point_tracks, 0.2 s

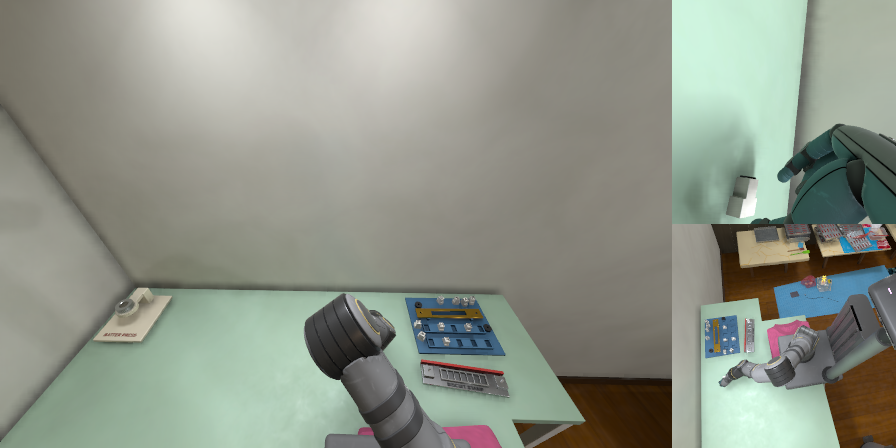R 114 321 816, 43 44 79, -66 -44 61, 24, tips 12 14 104, 12 65 105, 5 36 62. Base. Camera 1576, 0 -81 -58
0: (355.7, 312.2, 0.722)
1: (373.3, 321.7, 0.803)
2: (363.8, 313.0, 0.830)
3: (0.012, 0.014, 0.104)
4: (0.012, 0.065, 0.105)
5: (0.005, 0.036, 0.062)
base: (0.000, 0.000, 0.000)

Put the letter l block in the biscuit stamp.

0: (352.3, 308.8, 0.732)
1: (371.9, 322.0, 0.803)
2: (364.0, 312.0, 0.833)
4: (0.012, 0.064, 0.105)
5: (0.005, 0.037, 0.061)
